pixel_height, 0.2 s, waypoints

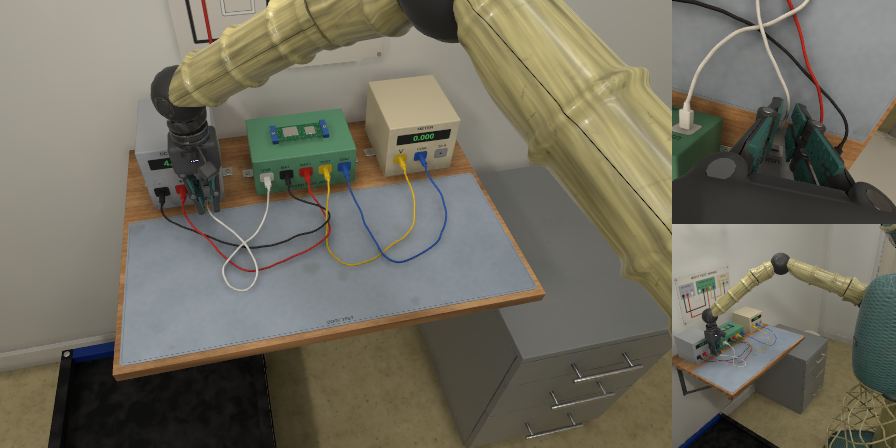R -237 695 679, 1 100 0, -98 1 -22, 15. Camera 755, 1 75 66, 100 -1 0

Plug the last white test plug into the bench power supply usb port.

R206194059500500500485
